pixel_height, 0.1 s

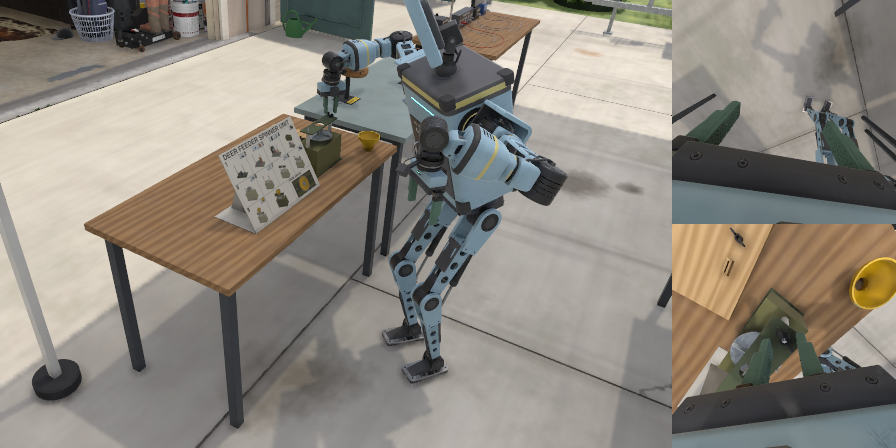R 23 914 2237, 0 100 0, 93 0 38, 32. L 263 753 1220, 0 100 0, -34 0 94, 110. Base. Camera 1134, 3 55 83, 100 -5 0

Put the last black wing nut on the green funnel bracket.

R325103239500495500500 L421207381 B500500500
